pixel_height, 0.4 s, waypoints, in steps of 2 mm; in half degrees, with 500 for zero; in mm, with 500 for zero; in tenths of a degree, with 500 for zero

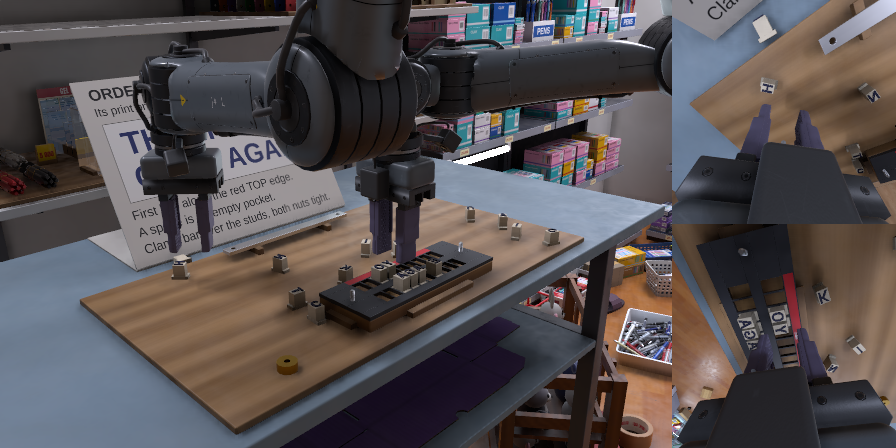R 68 312 756, 0 100 0, -67 0 75, 32. L -204 304 779, 0 100 0, 100 0 0, 32. Base. Camera 1177, -1 34 94, 100 3 0

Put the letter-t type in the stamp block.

R434211437500534500500 L266253436500442499500
